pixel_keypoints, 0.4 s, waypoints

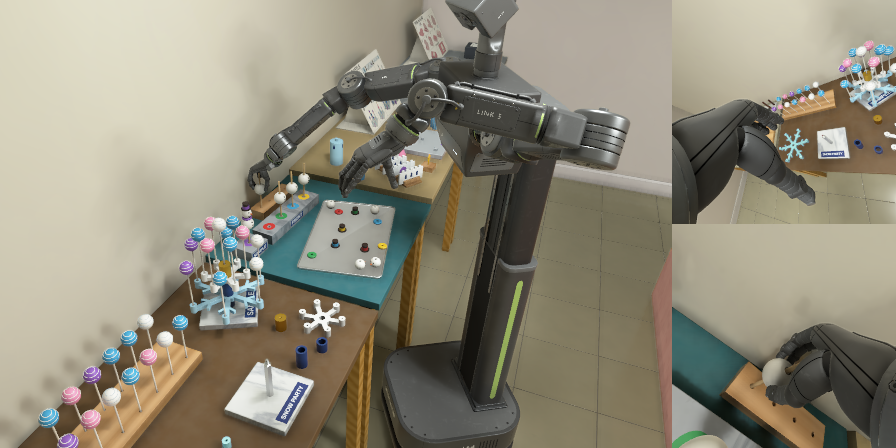R -266 -128 1920, 0 83 55, -91 -24 35, 31, tips 12 18 104, 20 61 105, 5 62 105, -8 36 47, -19 35 43. L 64 -73 1059, 0 83 56, 99 -8 14, 81, tips 13 10 103, 18 -89 104, 3 -90 105, -11 -90 102, -24 -88 86. Base. Camera 1058, 0 -83 -56

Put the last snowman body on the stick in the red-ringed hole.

R420378482427426484418424481t501518496i499492498m500490498r500500500l500500500 L533356501556439501505445501
